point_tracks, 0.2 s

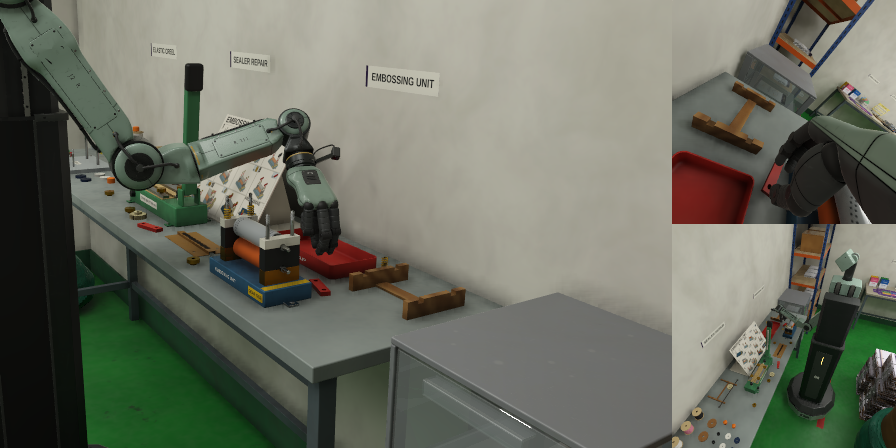R -33 42 1536, -1 97 25, 37 24 -90, 28, tips 19 33 148, 31 79 150, 8 80 150, -13 48 80. Base. Camera 534, 3 -96 -26
0: (320.1, 187.2, 1.505)
1: (315.6, 239.8, 1.557)
2: (323.6, 245.8, 1.514)
3: (0.019, 0.033, 0.148)
4: (0.031, 0.079, 0.150)
5: (0.008, 0.080, 0.150)
6: (-0.013, 0.048, 0.080)
base: (0.000, 0.000, 0.000)

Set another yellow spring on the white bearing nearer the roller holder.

0: (302.6, 189.7, 1.538)
1: (298.8, 241.6, 1.587)
2: (305.7, 247.1, 1.543)
